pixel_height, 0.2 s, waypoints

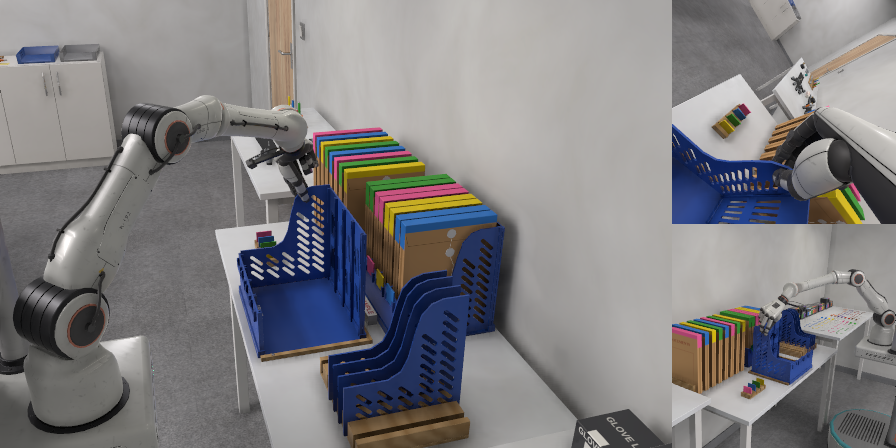R -89 674 1644, 34 93 16, -30 -5 95, 0, tips 20 56 176, 33 76 178, 8 76 178, -14 61 79, -31 60 72. Base. Camera 958, 0 42 91, 100 0 0

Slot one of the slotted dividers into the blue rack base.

R302196276500500500500t500518493i499492497m500490496r500500500l501500501 B500500500
